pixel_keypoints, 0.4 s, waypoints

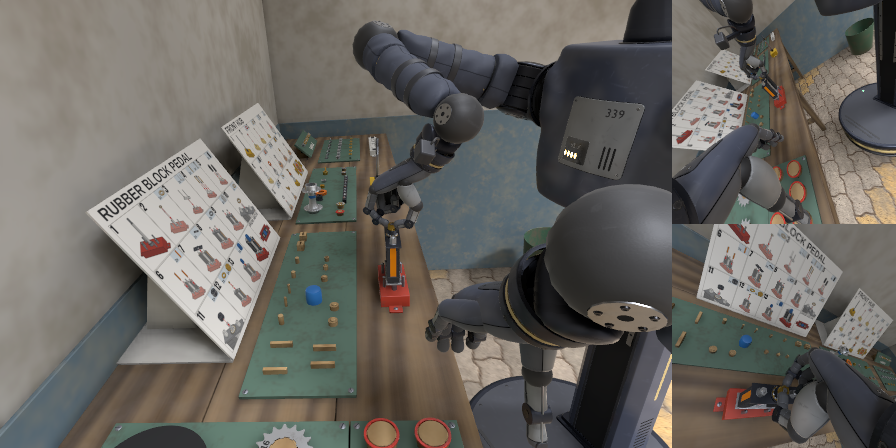R 101 9 718, 8 91 41, -87 -14 48, 2, tips 18 35 106, 19 59 107, 7 45 63, -10 43 56, -22 42 51. L 155 150 381, 6 91 42, 19 40 -90, 96, tips 15 12 123, 21 -106 124, 4 -106 125, -13 -107 122, -28 -104 102. Base. Camera 447, -7 -90 -42

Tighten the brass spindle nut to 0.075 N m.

R553410499562508501546506499t500498501i500502500m500499500r500500500l501499501 L675572499698810500630672500 B500500500
